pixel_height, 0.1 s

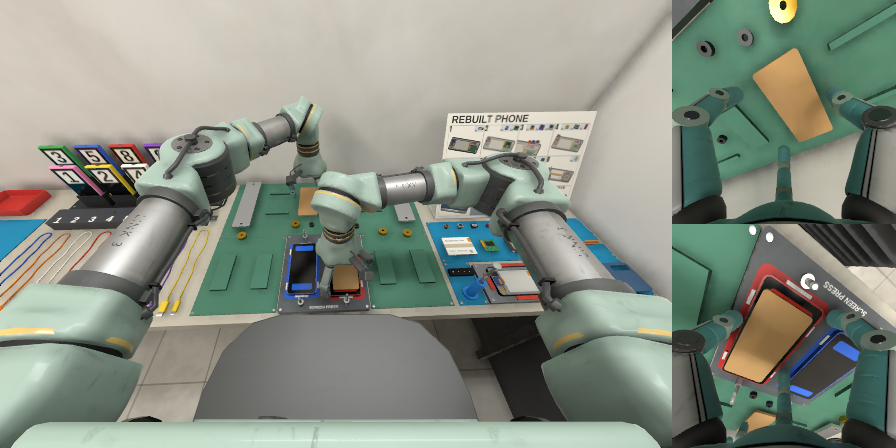R 6 482 276, 0 100 0, -100 0 -7, 104, tips 0 -59 146, 52 30 146, -52 30 146. L -74 469 546, 0 100 0, -100 0 -4, 101, tips 0 59 147, 51 -29 147, -51 -29 147. Base. Head 0 48. Camera 518, 0 75 67, 100 0 0

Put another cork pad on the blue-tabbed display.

R342260060500500500499t500500500i499500500m501499500 L312198028500500500501i500500500m500500500 B500500500
